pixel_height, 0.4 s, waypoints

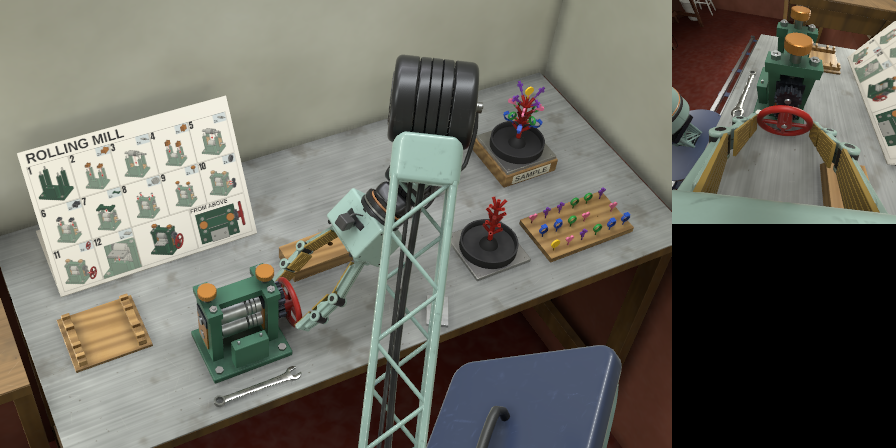R -11 1546 1198, -63 71 -31, -44 -1 90, 102. Base. Camera 1611, 3 74 67, 100 -4 0

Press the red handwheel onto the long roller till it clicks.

R293299066500500500491 B500500500
